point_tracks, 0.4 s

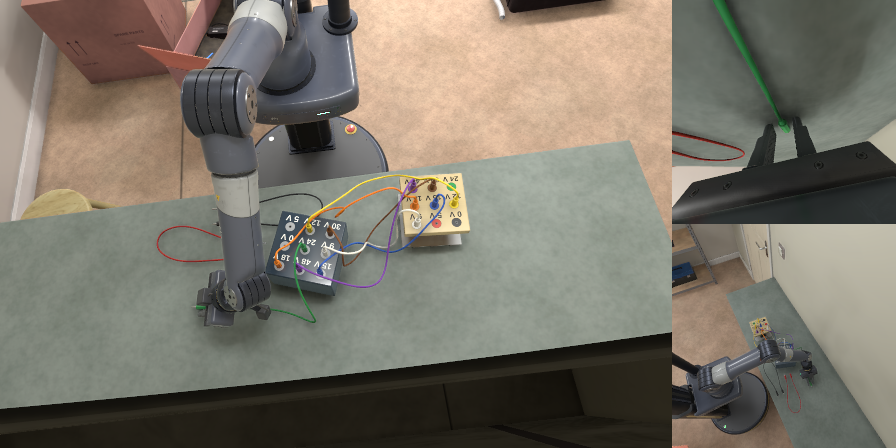R -294 183 977, -58 28 76, -1 93 -36, 26. Base. Camera 968, -8 -36 -93
0: (224.7, 296.2, 0.886)
1: (205.0, 294.3, 0.985)
2: (202.6, 315.0, 0.969)
base: (0.000, 0.000, 0.000)

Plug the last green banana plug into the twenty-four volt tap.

0: (224.9, 296.2, 0.887)
1: (204.6, 300.1, 0.982)
2: (203.5, 309.2, 0.975)
